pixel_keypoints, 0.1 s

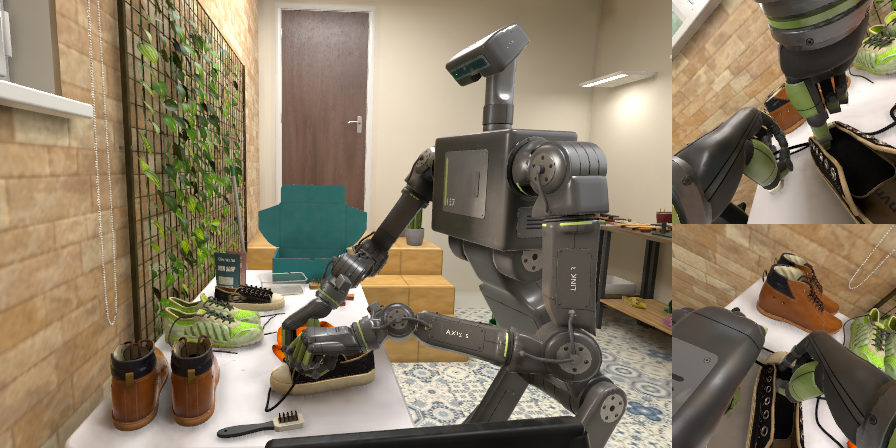R -77 294 880, -1 99 -13, -100 -1 -5, 5, tips 15 32 125, 15 61 126, 6 43 74, -10 40 66, -22 39 60. L -74 295 819, -53 84 11, 84 52 15, 0, tips 18 -39 107, 20 -52 109, 6 -45 63, -10 -43 56, -22 -42 51. Base. Camera 467, 2 -99 -13

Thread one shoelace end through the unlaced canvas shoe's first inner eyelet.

R464619500467705500458705500t500500500i500501500m500500500r500500500l500500501 L495653508468728513457719510t500492496i501507495m500500500r500500500l500500500 B500500500
